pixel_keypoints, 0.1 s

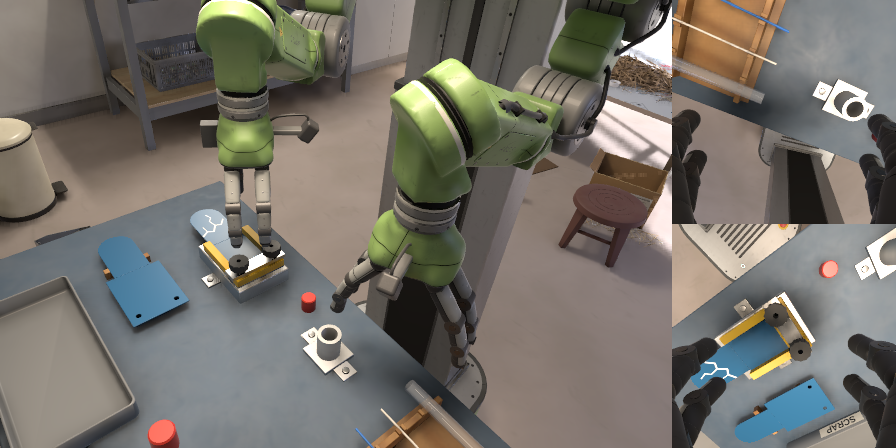R -118 -20 685, -5 78 63, 13 63 -77, 103, tips 18 -60 147, 18 59 147, -18 59 147, -18 -59 147. L 76 108 567, -5 78 62, -88 -34 35, 126, tips 18 74 147, 18 -74 147, -18 -74 147, -18 74 147. Base. Camera 1377, 5 -78 -62

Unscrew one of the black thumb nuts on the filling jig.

R418378526437459512403523533t500505500i500489500m500489500r500511500 L581521500 B500500500
